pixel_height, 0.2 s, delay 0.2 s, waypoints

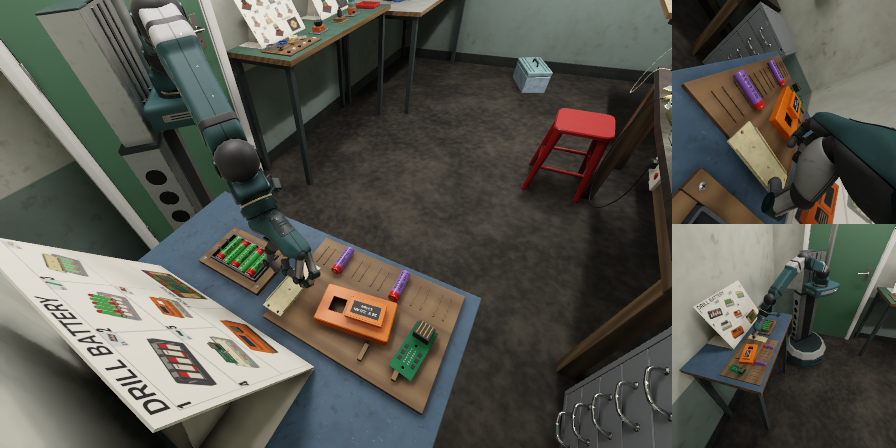R -128 483 320, -18 94 -30, 83 -2 -56, 33, tips 16 14 109, 15 80 109, 6 44 74. Base. Camera 522, -6 72 69, 100 8 0

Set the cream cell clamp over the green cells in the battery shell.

R291287009500500500501t500500500i500500500m500500500 B500500500
